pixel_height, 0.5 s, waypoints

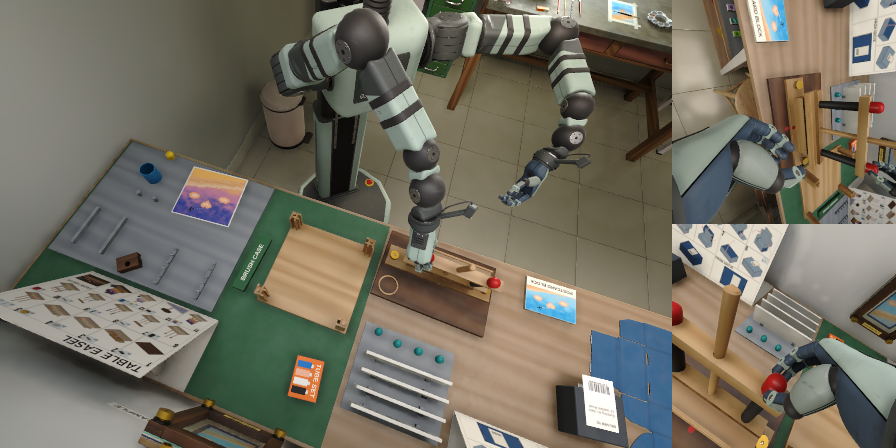R 246 720 247, 41 91 8, -36 25 -90, 18, tips 12 23 104, 20 54 105, 5 54 104, -9 36 47. L 480 719 415, -88 4 -48, -20 -93 30, 20, tips 12 -23 105, 18 -55 105, 4 -55 105, -10 -56 102. Base. Camera 962, 3 91 42, 100 -3 0

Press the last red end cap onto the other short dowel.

R427256238500500500485t503527490i498484494m500486493r500499501 L509196243500500500499t500500500i500500500m500501500r500500500
